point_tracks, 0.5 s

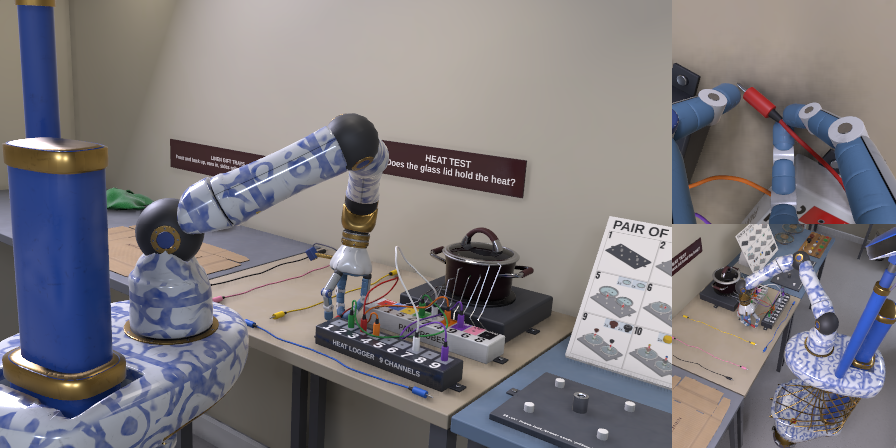R 16 192 1567, -16 98 10, 65 3 76, 25, tips 0 -46 145, 7 4 147, -7 4 147. Base. Camera 590, 4 -97 -24
0: (351.3, 257.8, 1.555)
1: (335.6, 312.7, 1.550)
2: (349.2, 311.3, 1.584)
3: (0.000, -0.046, 0.145)
4: (0.007, 0.004, 0.147)
5: (-0.007, 0.004, 0.147)
base: (0.000, 0.000, 0.000)

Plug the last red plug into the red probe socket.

0: (365.5, 258.8, 1.595)
1: (336.6, 303.4, 1.548)
2: (347.1, 311.5, 1.581)
3: (0.000, -0.047, 0.146)
5: (-0.006, 0.006, 0.146)
